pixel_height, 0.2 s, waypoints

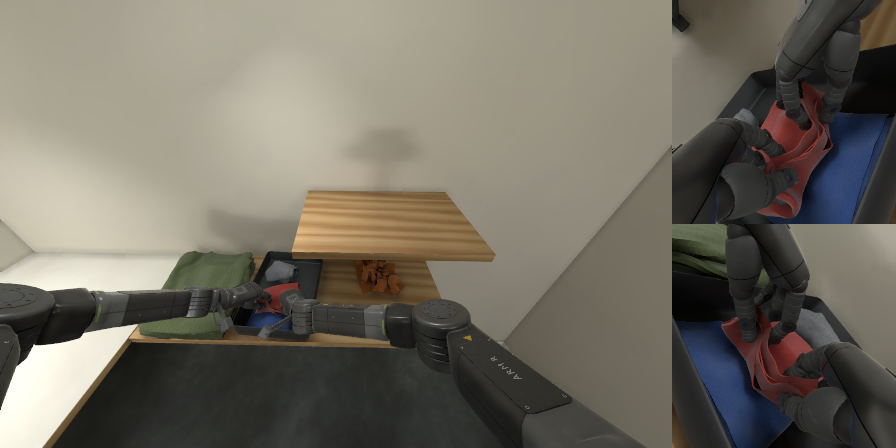R -154 673 432, -10 98 18, -49 -20 85, 0, tips 17 63 118, 21 78 125, 4 79 124, -13 78 122, -28 80 109. L -253 664 446, 12 98 15, -66 19 -73, 0, tips 23 -59 120, 21 -77 125, 5 -47 125, -13 -58 122, -28 -60 109. Base. Head 0 35. Camera 707, 0 58 81, 100 0 0

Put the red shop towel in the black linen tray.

R288315030498500499499t500506497i499493499m500498500r500500500l500501500 L258309040499500501500t495489494i500506499m500506497r500500500l500500500 B500500500
